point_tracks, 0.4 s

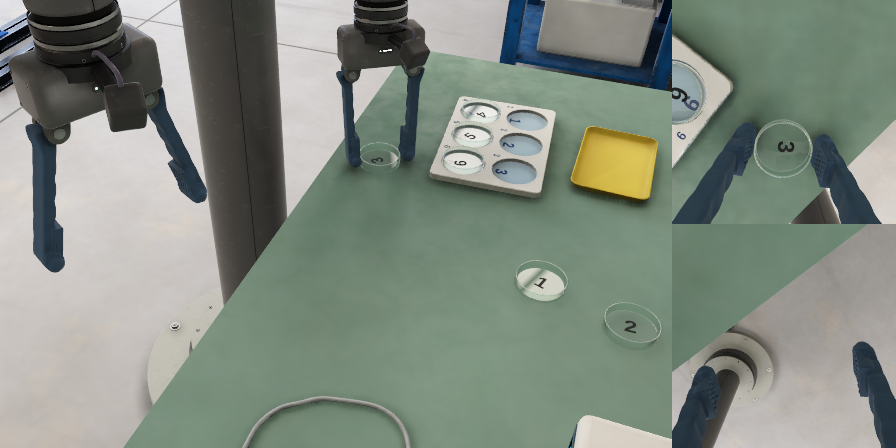R -186 -5 624, 0 77 63, -75 42 -51, 124. L 58 -97 928, 3 85 52, -98 13 -15, 54. Camera 535, 0 -77 -64
0: (93.6, 95.8, 0.548)
1: (193.0, 184.5, 0.661)
2: (44.9, 253.4, 0.587)
10: (379.7, 59.2, 0.865)
11: (351.8, 151.6, 0.923)
12: (406.6, 145.4, 0.934)

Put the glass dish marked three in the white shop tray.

10: (403.7, 36.3, 0.840)
11: (375.8, 133.3, 0.896)
12: (428.3, 126.2, 0.909)
